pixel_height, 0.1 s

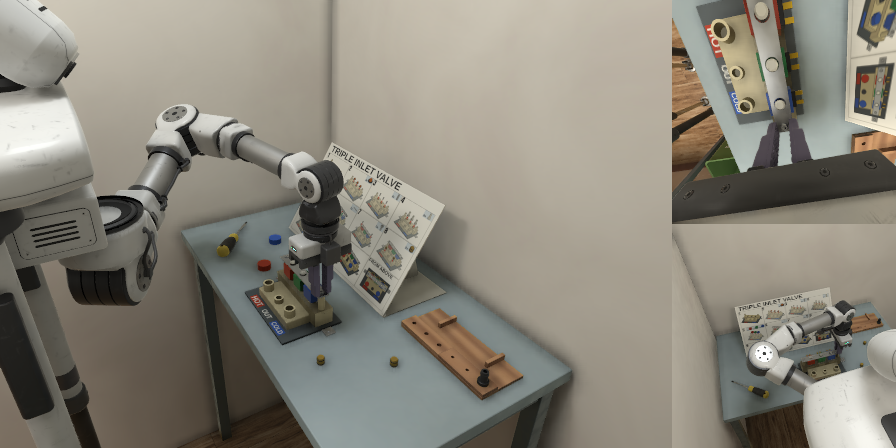R -23 557 783, 1 100 0, 83 -1 56, 15. Base. Camera 646, 1 47 88, 100 -1 0

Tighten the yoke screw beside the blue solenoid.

R320287090500500500485 B500500500
